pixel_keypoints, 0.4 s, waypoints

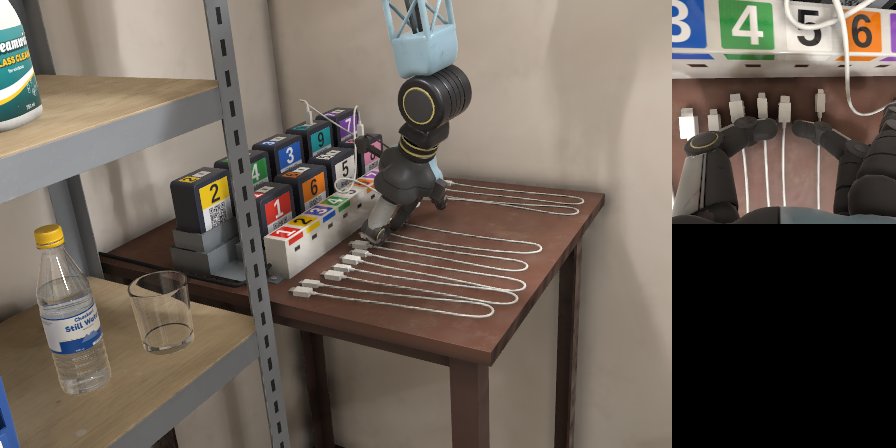R 90 13 1218, -19 71 67, 60 -46 66, 17, tips 0 -20 156, 30 125 157, 0 20 160, -30 125 157. Base. Camera 484, -9 -92 -37

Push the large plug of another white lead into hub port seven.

R568433502543521500557504503t500494505i500500500m500500500r500501500 B500500500
